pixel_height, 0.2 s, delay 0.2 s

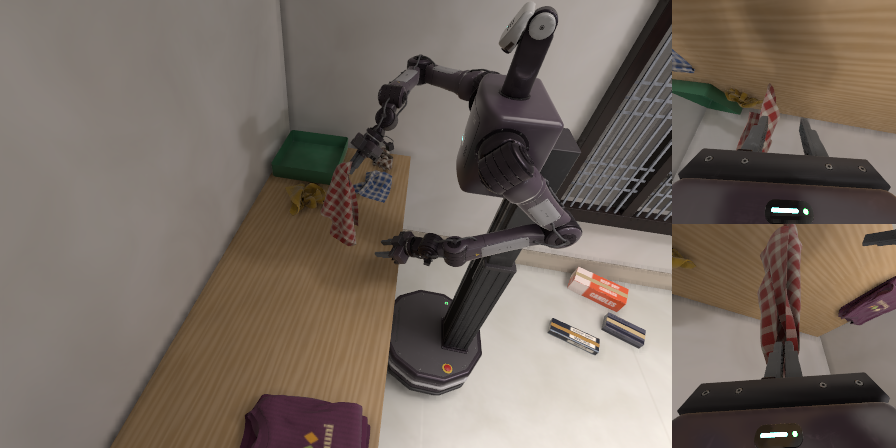R 65 716 991, -56 74 -37, 49 -6 -87, 3. L 187 941 824, -64 61 47, -47 18 -86, 45. Base. Camera 1145, 2 70 71, 100 -2 0

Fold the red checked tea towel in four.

R349169429500500500497 L382240205493509523492 B500500500
